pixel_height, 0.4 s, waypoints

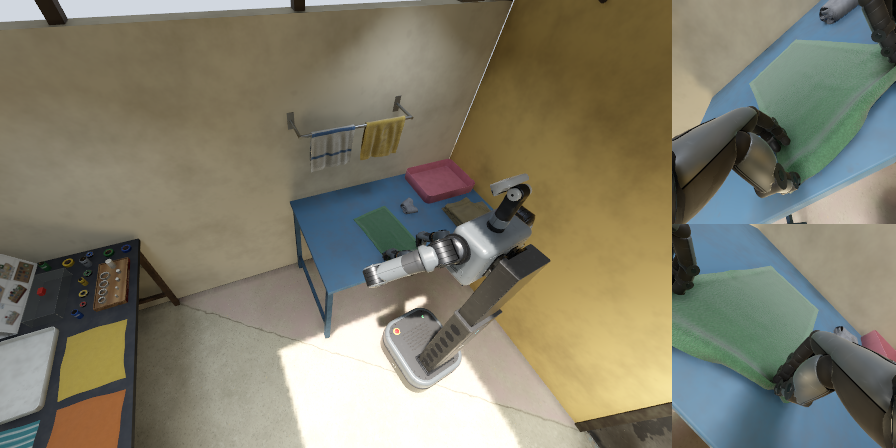R 582 1443 1098, 1 100 1, -55 0 83, 0, tips 15 39 124, 24 49 125, 6 50 126, -13 47 121. L 400 1450 982, 0 100 0, 43 0 -90, 42, tips 17 -18 123, 26 -76 125, 6 -76 125, -15 -76 121. Base. Camera 1469, 3 75 66, 100 -5 0

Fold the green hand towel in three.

R418245025500500500500t507540478i498477488m500486492r499500500 L391260016500500500489t500494500i500505500m500505500r500505500 B500500500
